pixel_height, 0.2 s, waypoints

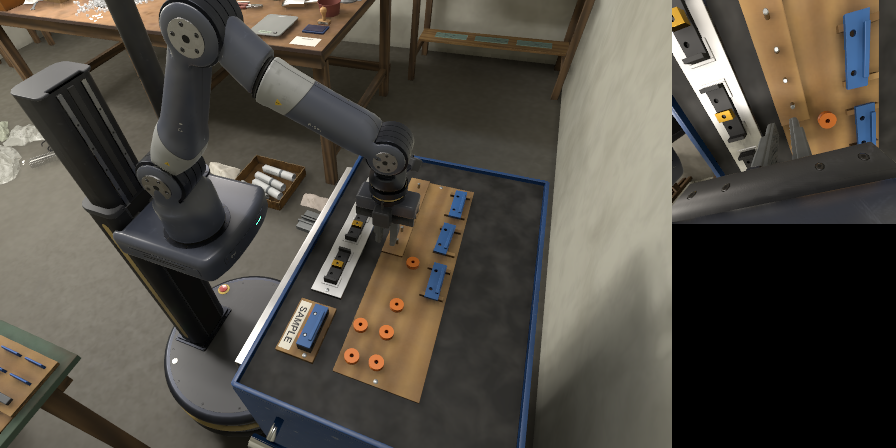R 60 638 532, 0 100 0, 93 0 -37, 18. Base. Camera 678, -5 74 67, 100 7 0

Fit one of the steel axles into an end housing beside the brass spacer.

R397232041500500500500 B500500500
